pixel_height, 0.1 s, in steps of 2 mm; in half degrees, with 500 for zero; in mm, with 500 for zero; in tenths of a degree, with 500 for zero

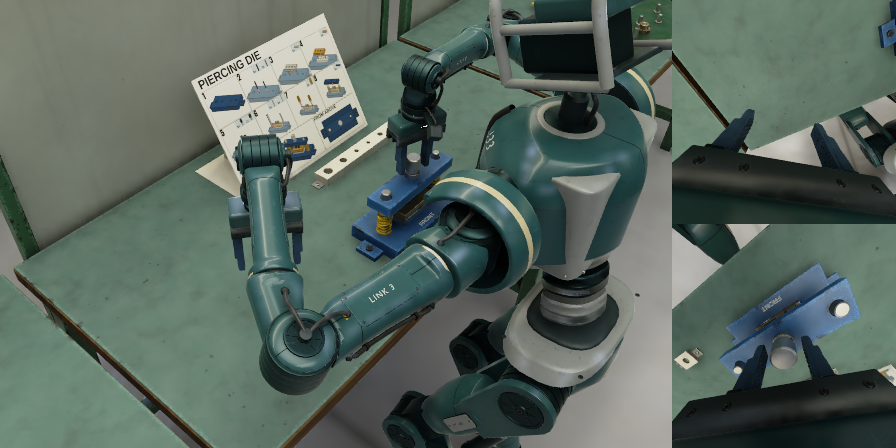R 159 857 1107, 0 100 0, -87 0 -49, 48. L -108 798 778, -1 100 0, 99 1 17, 80. Base. Camera 1834, 0 68 73, 100 0 0

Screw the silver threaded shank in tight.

R412163488500440500500 L268257518 B500500500
